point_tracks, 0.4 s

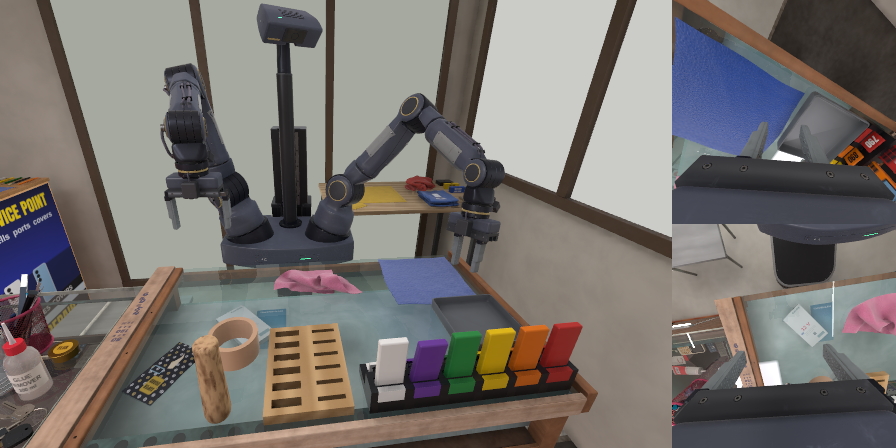R -324 -2 752, -2 92 40, 100 -1 8, 110. L 323 99 777, -10 97 23, 53 25 -81, 45. Base. Camera 1405, 2 -92 -40
0: (193.2, 173.8, 0.704)
1: (173.5, 222.6, 0.747)
2: (228.7, 221.9, 0.757)
10: (473.6, 215.7, 0.749)
11: (475.5, 267.1, 0.750)
12: (452.9, 258.0, 0.803)
base: (0.000, 0.000, 0.000)

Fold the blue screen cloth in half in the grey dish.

0: (193.1, 173.8, 0.704)
1: (173.3, 222.7, 0.747)
2: (228.6, 221.9, 0.757)
10: (467.3, 211.7, 0.780)
11: (466.2, 260.4, 0.791)
12: (450.2, 249.8, 0.849)
